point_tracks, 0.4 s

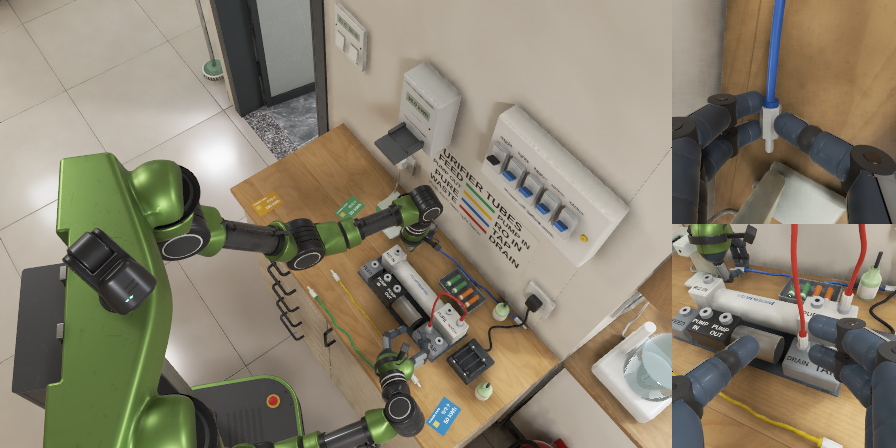R 187 276 1541, 45 -49 75, 87 42 -25, 34, tips 0 -26 145, 12 25 147, -12 25 146. L 252 44 1832, 30 19 94, -64 77 5, 7, tips 0 2 140, 12 -22 147, -12 -22 147. Base. Camera 2511, -1 -49 -87
0: (392.5, 367.3, 1.451)
1: (401.0, 330.0, 1.548)
2: (421.0, 340.2, 1.535)
3: (0.000, -0.026, 0.145)
4: (0.012, 0.025, 0.147)
5: (-0.012, 0.025, 0.146)
10: (413.7, 230.8, 1.720)
11: (418.1, 241.5, 1.833)
12: (424.0, 234.5, 1.831)
13: (0.000, 0.002, 0.140)
14: (0.012, -0.022, 0.147)
15: (-0.012, -0.022, 0.147)
base: (0.000, 0.000, 0.000)

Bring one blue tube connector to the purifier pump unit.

0: (392.3, 367.4, 1.451)
1: (400.8, 330.0, 1.548)
2: (420.8, 340.3, 1.534)
4: (0.012, 0.026, 0.147)
5: (-0.012, 0.025, 0.147)
10: (406.9, 234.1, 1.697)
11: (421.9, 232.5, 1.804)
12: (425.7, 227.1, 1.797)
13: (0.000, -0.013, 0.131)
14: (0.012, -0.001, 0.140)
15: (-0.012, -0.002, 0.140)
